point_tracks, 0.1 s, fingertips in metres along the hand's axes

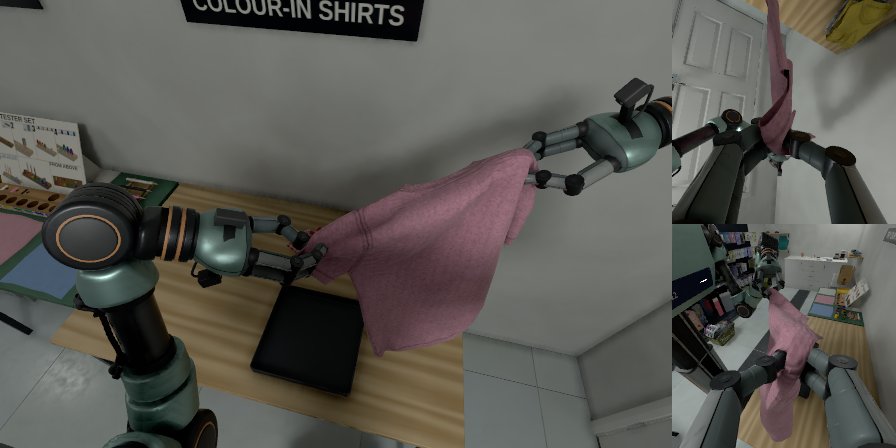R 260 -66 438, -90 37 23, -16 -77 62, 0, tips 0 -3 141, 12 8 145, -12 6 145. L -31 35 426, 86 15 49, -25 -72 65, 0, tips 0 2 141, 12 -6 145, -12 -6 145. Base. Head 0 49. Camera 1703, 0 -66 -75
0: (620.7, 137.1, 0.411)
1: (528.2, 179.8, 0.432)
2: (520.6, 170.0, 0.445)
3 thumb: (0.000, -0.003, 0.141)
4 index: (0.012, 0.008, 0.145)
5 middle: (-0.012, 0.006, 0.145)
10: (218.4, 238.0, 0.367)
11: (310.1, 243.5, 0.433)
12: (313.1, 255.0, 0.420)
13 thumb: (0.000, 0.002, 0.141)
14 index: (0.012, -0.006, 0.145)
15 middle: (-0.012, -0.006, 0.145)
base: (0.000, 0.000, 0.000)
head: (-0.001, 0.851)

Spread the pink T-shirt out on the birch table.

0: (621.5, 137.3, 0.410)
1: (528.6, 180.2, 0.431)
2: (520.9, 170.3, 0.443)
3 thumb: (0.000, 0.014, 0.131)
4 index: (0.012, -0.009, 0.137)
5 middle: (-0.012, -0.008, 0.137)
10: (217.5, 238.8, 0.366)
11: (309.6, 244.2, 0.431)
12: (312.6, 255.8, 0.418)
13 thumb: (0.000, -0.015, 0.130)
14 index: (0.012, 0.011, 0.136)
15 middle: (-0.012, 0.011, 0.136)
base: (0.024, 0.000, 0.109)
